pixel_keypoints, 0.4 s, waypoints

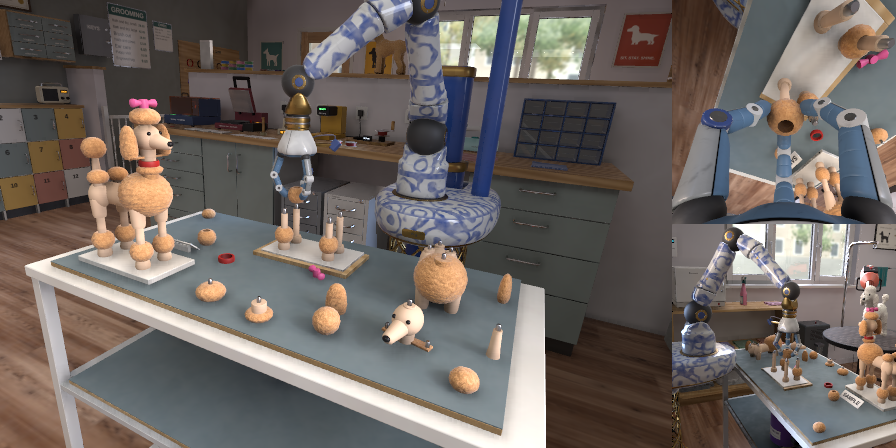R -95 -79 966, -4 95 31, -43 27 -86, 38, tips 0 -26 146, 25 15 146, -23 14 146. Base. Camera 385, 5 -95 -31

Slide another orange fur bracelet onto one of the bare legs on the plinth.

R461398513464468505455474518t500508497i490493496m509495497 B500500500
